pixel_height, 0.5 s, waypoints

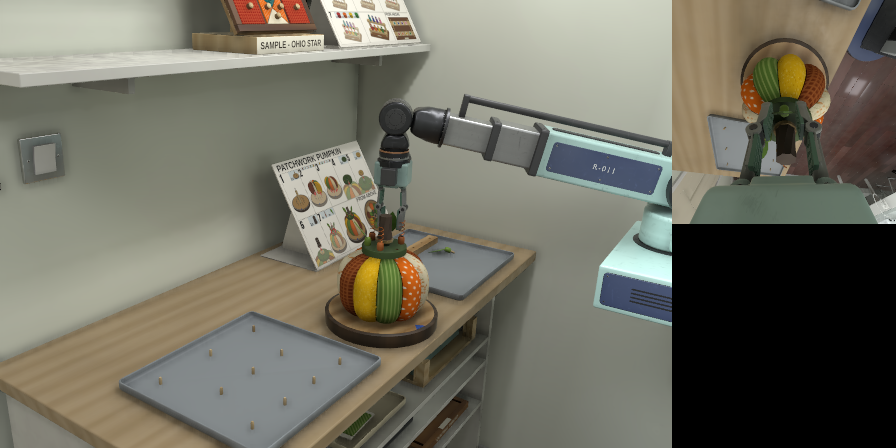R 130 442 1354, 0 100 0, 95 0 -32, 29. Base. Camera 661, 1 32 95, 100 -2 0

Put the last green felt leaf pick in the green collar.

R390221217500500500515 B500500500
